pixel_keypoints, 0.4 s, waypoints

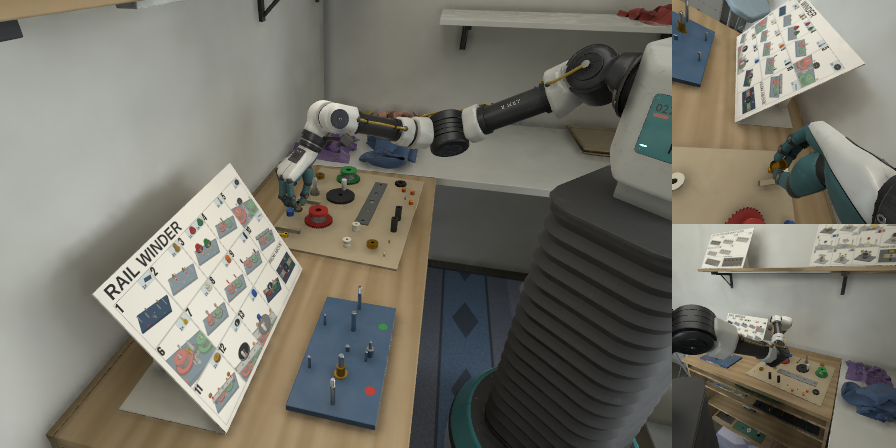R -96 -53 1064, -1 84 54, -74 36 -57, 7, tips 15 36 124, 24 58 126, 6 58 125, -10 41 57, -22 41 51. Base. Camera 642, 0 -84 -54

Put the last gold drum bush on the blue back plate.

R465412464469478464464482468t501513495i499491497m500494497r500501499l500500500 B500500500
